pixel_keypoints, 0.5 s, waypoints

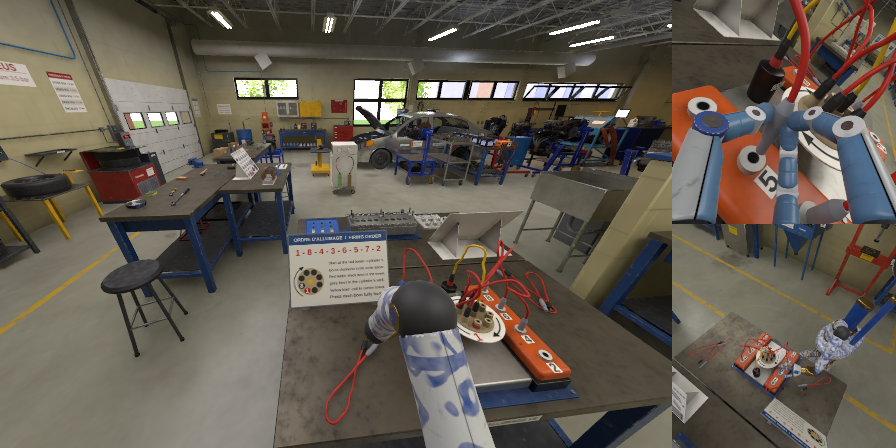R 320 266 771, 81 -12 57, 57 39 -72, 8, tips 0 -17 146, 7 8 142, -4 8 141. Base. Camera 752, 0 -89 -46

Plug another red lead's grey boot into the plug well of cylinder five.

R567636507588614499592618509t500524486i481486485m515484486
